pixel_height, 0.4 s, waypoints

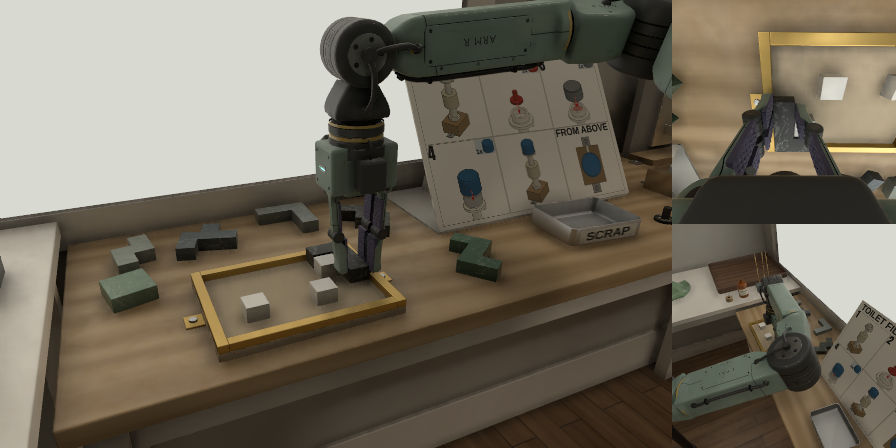R 23 301 576, 0 100 0, -91 0 -41, 26. Base. Camera 344, 0 41 91, 100 0 0

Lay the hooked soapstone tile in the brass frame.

R354256040500500500515
